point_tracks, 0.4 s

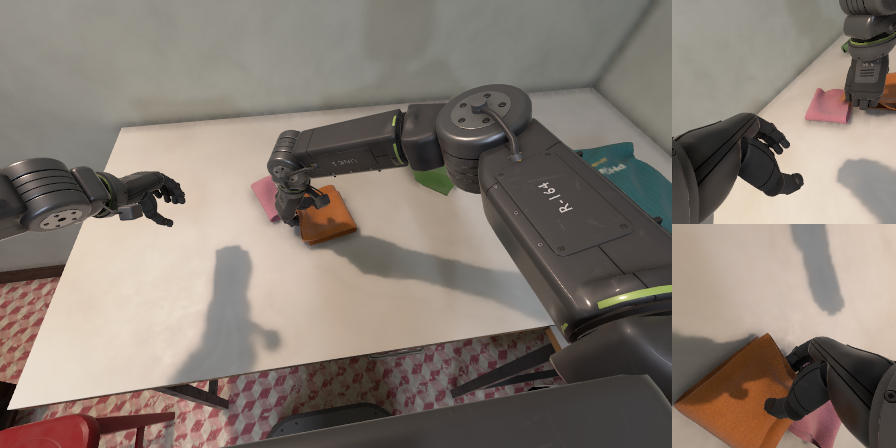R -62 -25 697, 45 11 89, -76 58 31, 38, tips 13 14 104, 17 64 105, 3 65 105, -11 65 102, -23 67 91. L -299 -26 565, 15 52 84, -11 85 -51, 36, tips 13 -15 104, 17 -64 106, 3 -63 105, -11 -63 102, -23 -66 92. Base. Head -9 54. Camera 1397, 0 -58 -81
0: (274.4, 203.1, 0.591)
1: (316.8, 204.4, 0.688)
2: (298.3, 219.4, 0.706)
3: (0.013, 0.014, 0.104)
4: (0.017, 0.064, 0.105)
5: (0.003, 0.065, 0.105)
6: (-0.011, 0.065, 0.102)
7: (-0.023, 0.067, 0.091)
10: (124.9, 164.6, 0.464)
11: (166.1, 222.1, 0.551)
12: (177.8, 196.6, 0.579)
13: (0.013, -0.015, 0.104)
14: (0.017, -0.064, 0.106)
15: (0.003, -0.063, 0.105)
16: (-0.011, -0.063, 0.102)
17: (-0.023, -0.066, 0.092)
base: (0.000, 0.000, 0.000)
head: (-0.151, 0.948)

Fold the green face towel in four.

0: (268.3, 203.5, 0.583)
1: (310.7, 207.0, 0.683)
2: (291.2, 221.2, 0.699)
4: (0.018, 0.064, 0.105)
5: (0.004, 0.065, 0.105)
7: (-0.024, 0.066, 0.092)
10: (125.0, 164.6, 0.464)
11: (166.1, 222.1, 0.551)
12: (177.9, 196.6, 0.579)
13: (0.012, -0.015, 0.104)
14: (0.017, -0.064, 0.105)
15: (0.003, -0.064, 0.105)
17: (-0.023, -0.065, 0.091)
